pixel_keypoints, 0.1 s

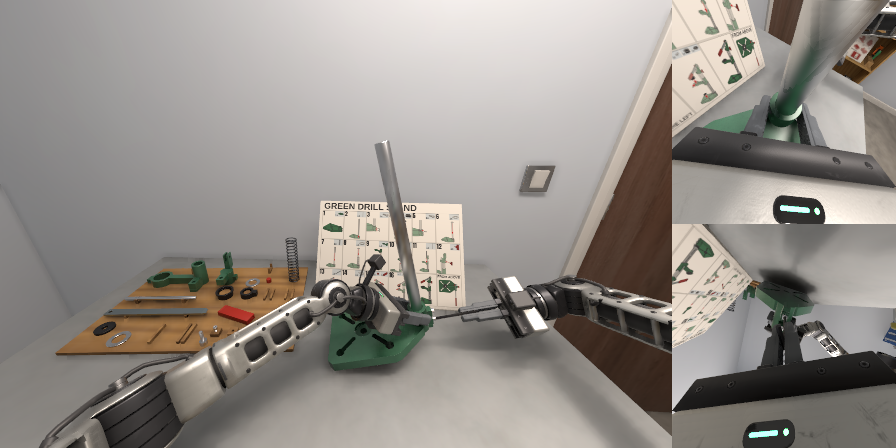R 281 194 483, -96 23 16, 8 76 -64, 4. L 176 192 486, 89 28 35, 28 26 -92, 38. Base. Head -5 21. Camera 447, 0 -93 -36

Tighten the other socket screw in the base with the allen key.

R689620498627629497631639497 L533617496582634532577624462 B500500500 E500500
